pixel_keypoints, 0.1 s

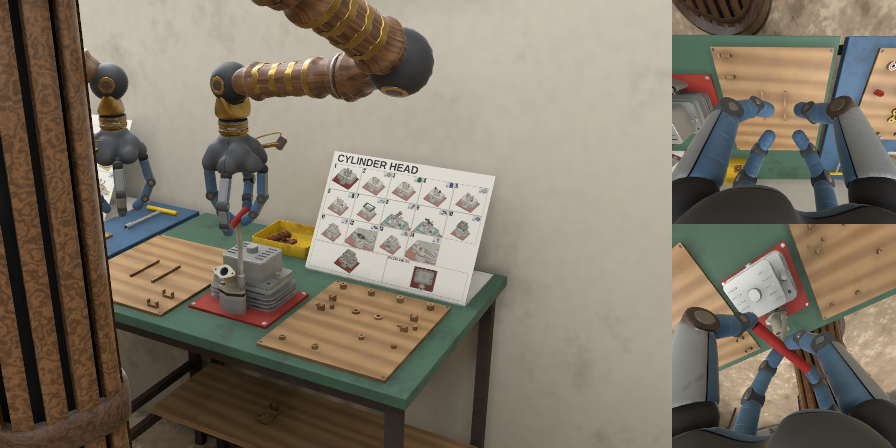R -205 -13 1646, 0 93 36, -20 35 -91, 103, tips 0 -61 178, 14 0 178, 0 61 178, -13 0 178. L -493 -45 1817, 0 93 36, -96 10 -26, 46, tips 0 33 179, 33 0 179, 0 -33 179, -33 0 179. Base. Camera 807, 0 -93 -36

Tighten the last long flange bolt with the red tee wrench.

R399409501409478497393505505t501530491i465500474m500459486r531500477 L281394500270471499302467500t500500500i501500500m500500500r500500500 B500500500
